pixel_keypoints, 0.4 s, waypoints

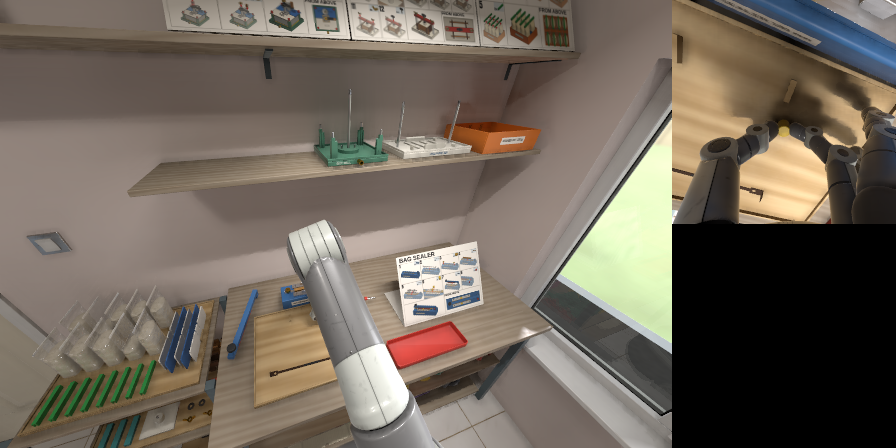R -44 398 970, 0 85 53, 83 -30 48, 12, tips 0 -19 175, 30 107 170, 0 16 177, -30 106 170. Base. Camera 886, 0 -85 -53

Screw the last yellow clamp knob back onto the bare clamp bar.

R488600483487631488491627481t500513495i500493504m500479491r500489506 B500500500
